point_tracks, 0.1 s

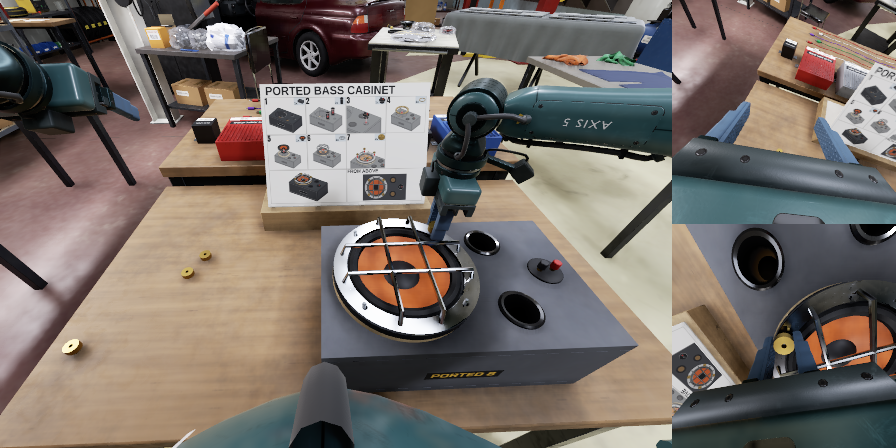R 180 5 491, 0 73 68, -9 68 -73, 26. L -373 -170 426, -16 -12 98, 98 -14 14, 90. Base. Head -2 43. Camera 535, 0 -74 -68
0: (455.3, 167.8, 0.410)
1: (433.0, 217.4, 0.508)
2: (437.6, 235.0, 0.475)
10: (21.0, 85.1, 0.309)
11: (133.9, 111.4, 0.434)
12: (56.0, 117.3, 0.419)
base: (0.000, 0.000, 0.000)
head: (-0.035, 0.744)

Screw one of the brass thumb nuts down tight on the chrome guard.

0: (455.5, 167.7, 0.410)
1: (433.8, 218.4, 0.506)
2: (436.8, 233.7, 0.477)
10: (21.0, 84.9, 0.309)
11: (133.9, 111.2, 0.434)
12: (56.0, 117.2, 0.419)
